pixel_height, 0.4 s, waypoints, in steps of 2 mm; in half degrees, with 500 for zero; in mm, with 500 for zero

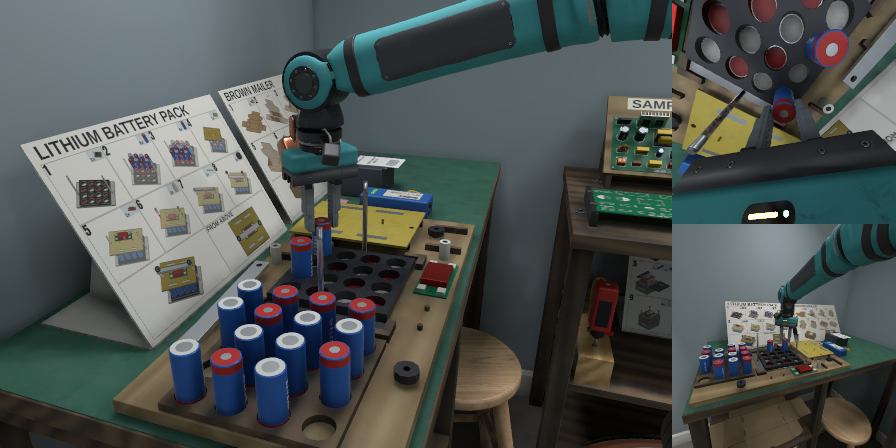R -27 321 795, 0 100 0, -90 0 -44, 31. Camera 1217, 0 38 92, 100 1 0

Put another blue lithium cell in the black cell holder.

R321220448500499500515
